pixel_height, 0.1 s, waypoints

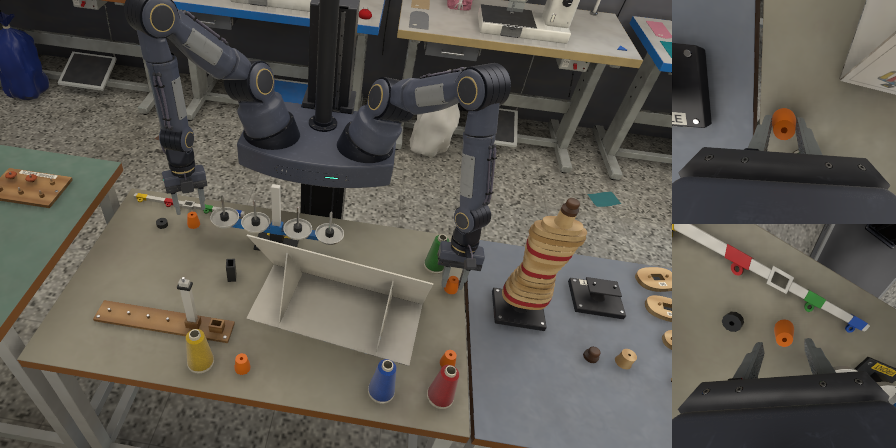R -354 1030 1092, 5 99 -13, 93 0 37, 58. L 384 1070 884, -2 99 -13, -99 0 15, 34. Base. Camera 1099, 4 70 71, 100 -6 0

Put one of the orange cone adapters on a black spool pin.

R189206070500500500500 L446270065499501500490 B500500500
